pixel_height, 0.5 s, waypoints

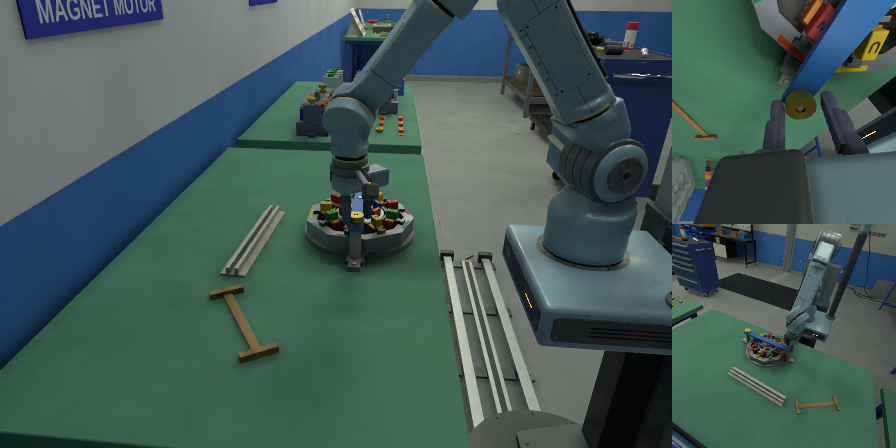R 27 394 865, 0 100 0, 84 0 55, 37. Base. Camera 498, 0 43 90, 100 -1 0

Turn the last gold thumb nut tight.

R358218104500367500500 B500500500
